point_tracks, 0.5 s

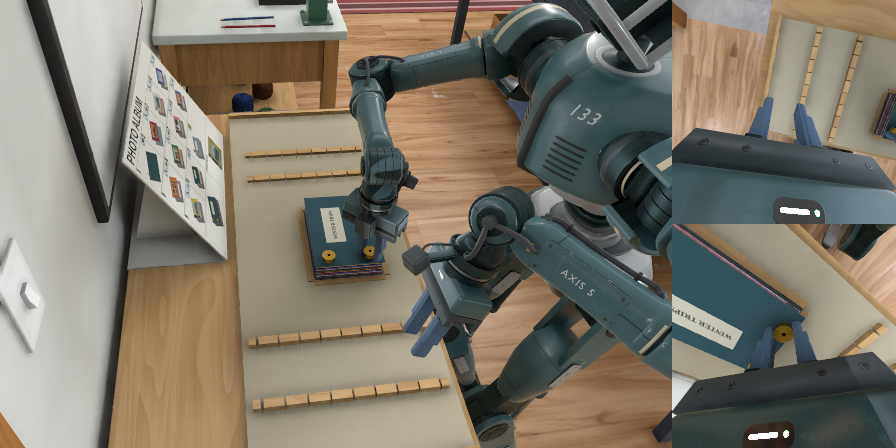R 65 52 1127, -6 71 70, 83 42 -36, 25. L 109 150 785, -40 77 50, -16 -59 79, 30. Base. Camera 884, 5 -72 -70
0: (375.7, 204.0, 1.043)
1: (359.1, 245.0, 1.135)
2: (378.9, 255.3, 1.118)
10: (462.1, 270.0, 0.725)
11: (411.5, 321.9, 0.804)
12: (421.8, 350.0, 0.765)
base: (0.000, 0.000, 0.000)

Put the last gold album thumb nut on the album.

0: (375.9, 204.6, 1.043)
1: (369.3, 246.9, 1.134)
2: (368.3, 254.6, 1.120)
10: (462.0, 270.1, 0.725)
11: (411.4, 321.9, 0.804)
12: (421.7, 350.0, 0.765)
